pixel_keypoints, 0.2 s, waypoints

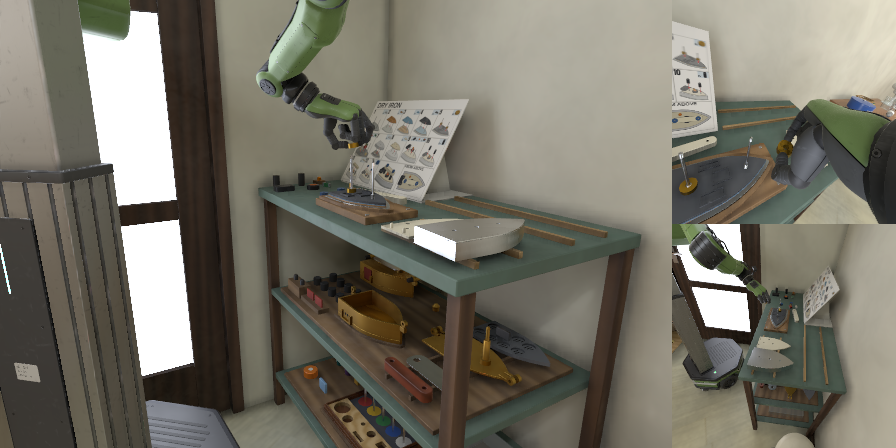R 41 -165 961, 31 82 47, 93 -15 -35, 10, tips 18 29 107, 18 63 109, 6 45 65, -10 43 58. Base. Camera 1050, -1 -97 -26

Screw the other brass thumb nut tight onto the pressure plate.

R511314520521391521529389525t498502498i501495498m500500500r500499500 B500500500
